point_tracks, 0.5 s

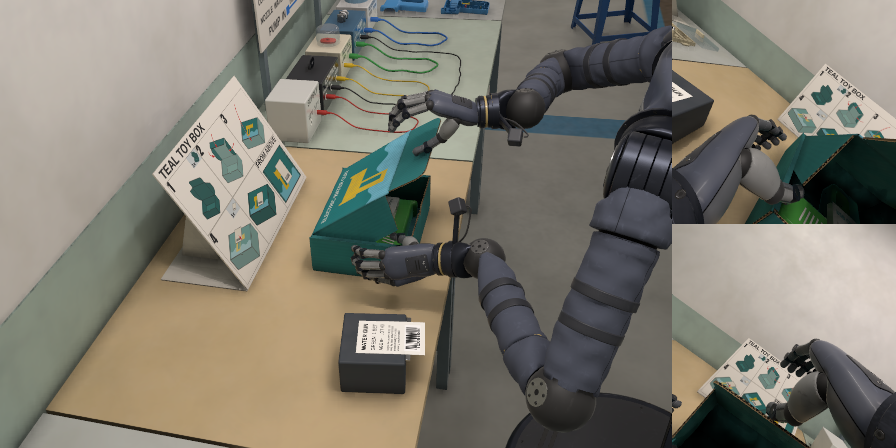R 134 -162 1372, -73 53 43, -69 -60 -41, 55, tips 15 12 125, 21 83 125, 4 83 125, -13 82 122, -28 85 109. L 78 39 1400, -45 -22 87, 87 -33 36, 70, tips 15 -4 125, 21 -90 126, 4 -90 125, -13 -90 122, -27 -89 109. Base. Camera 966, -6 -80 -59
0: (457.2, 97.9, 1.320)
1: (419.0, 149.6, 1.387)
2: (393.1, 123.5, 1.356)
3: (0.015, 0.012, 0.125)
4: (0.021, 0.083, 0.125)
5: (0.004, 0.083, 0.125)
6: (-0.013, 0.082, 0.122)
7: (-0.028, 0.085, 0.109)
10: (409.0, 260.1, 1.296)
11: (395.2, 235.5, 1.416)
12: (355.2, 251.7, 1.384)
13: (0.015, -0.004, 0.125)
14: (0.021, -0.090, 0.126)
15: (0.004, -0.090, 0.125)
16: (-0.013, -0.090, 0.122)
17: (-0.027, -0.089, 0.109)
base: (0.000, 0.000, 0.000)

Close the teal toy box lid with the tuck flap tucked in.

0: (466.2, 118.1, 1.340)
1: (428.4, 168.3, 1.409)
2: (402.4, 142.2, 1.377)
3: (0.015, 0.010, 0.124)
6: (-0.013, 0.083, 0.122)
7: (-0.027, 0.084, 0.109)
10: (402.0, 265.3, 1.312)
11: (389.4, 240.5, 1.432)
12: (349.7, 256.3, 1.400)
13: (0.015, -0.005, 0.124)
17: (-0.028, -0.088, 0.109)
